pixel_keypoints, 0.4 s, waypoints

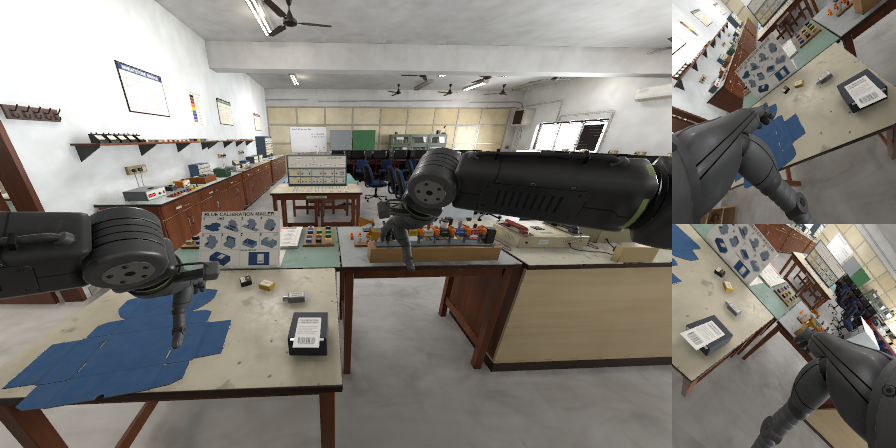R 128 69 479, 3 95 32, -14 -31 94, 81, tips 13 -31 89, 18 110 90, 3 111 91, -11 111 88, -26 105 70. L -254 164 394, -2 95 30, 31 29 -90, 81, tips 12 31 89, 18 -110 90, 3 -111 91, -11 -111 87, -26 -106 69. Base. Head -13 21. Camera 636, 0 -93 -36

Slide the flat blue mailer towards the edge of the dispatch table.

R565563696570648684559610658t500500500i500500500m500500500r500500500l500500499 L401623787407719779405670723t500500500i500500500m500500500r500500500l500500500 B500500500
